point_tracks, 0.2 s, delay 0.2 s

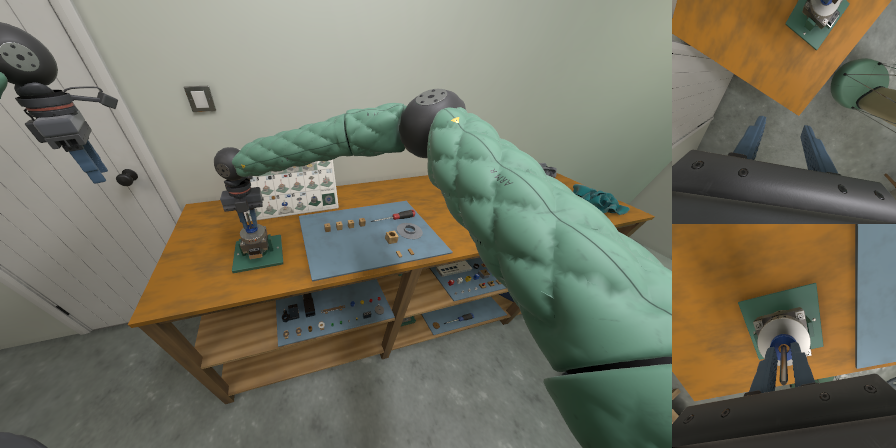R -284 -1 741, 0 78 63, 97 -15 19, 20. L -534 -116 503, -1 78 63, 58 52 -63, 50. Camera 1461, 1 -78 -63
0: (239.6, 191.3, 0.666)
1: (242.7, 223.7, 0.737)
2: (255.4, 221.9, 0.745)
10: (55.6, 113.0, 0.427)
11: (95.8, 177.1, 0.481)
12: (98.5, 165.6, 0.525)

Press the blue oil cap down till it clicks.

0: (240.6, 194.4, 0.672)
1: (243.5, 226.2, 0.744)
2: (256.1, 224.4, 0.751)
10: (55.4, 112.9, 0.427)
11: (95.7, 177.1, 0.480)
12: (98.4, 165.6, 0.524)
